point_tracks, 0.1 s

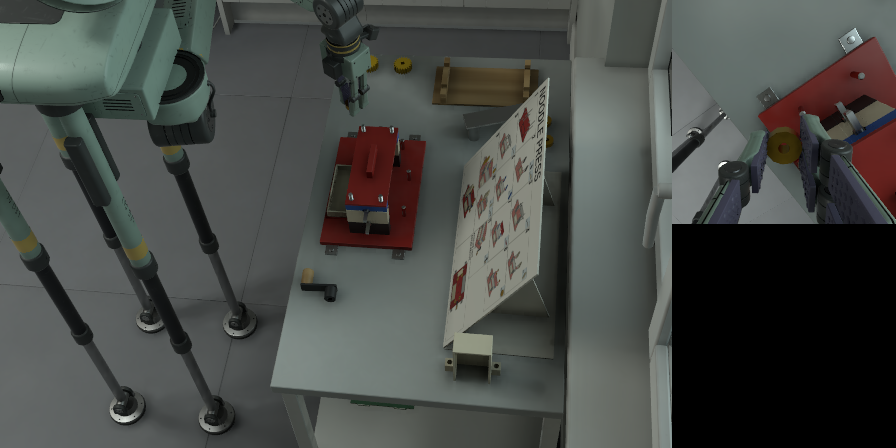R 31 -247 1957, 11 59 80, 72 51 -47, 24. Base. Camera 1560, -11 -59 -80
0: (344.4, 54.4, 1.860)
1: (342.6, 93.2, 1.967)
2: (358.7, 103.3, 1.946)
base: (0.000, 0.000, 0.000)

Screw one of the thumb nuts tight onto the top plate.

0: (349.1, 56.5, 1.827)
1: (346.5, 99.1, 1.929)
2: (363.5, 103.0, 1.918)
